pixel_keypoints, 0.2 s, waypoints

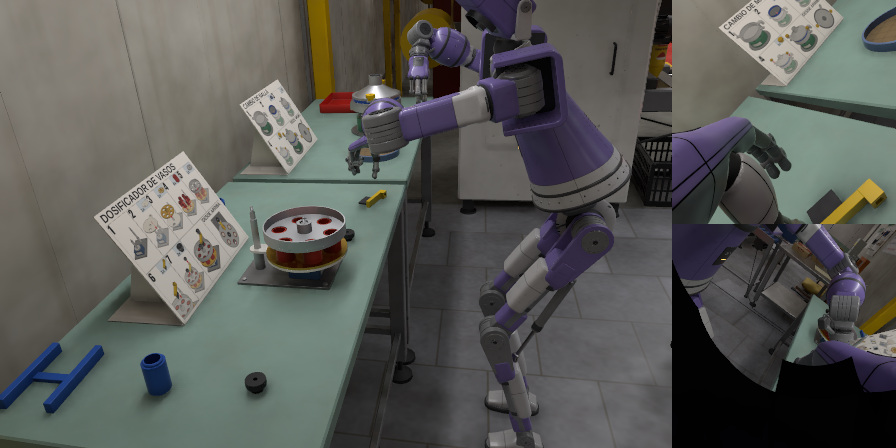R 284 -409 1839, 8 90 43, -23 44 -87, 51, tips 15 14 124, 24 80 126, 6 80 125, -10 40 66. L 89 -158 1707, 5 90 43, 77 24 -59, 54, tips 15 -13 124, 24 -81 126, 6 -81 126, -10 -40 66. Base. Camera 713, -8 -90 -43

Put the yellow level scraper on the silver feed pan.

R584258500586311498584317502t499500500i500501500m500501500r500500500 L527375508540434509516428508t500500500i500500500m500500500r500500499 B500500500
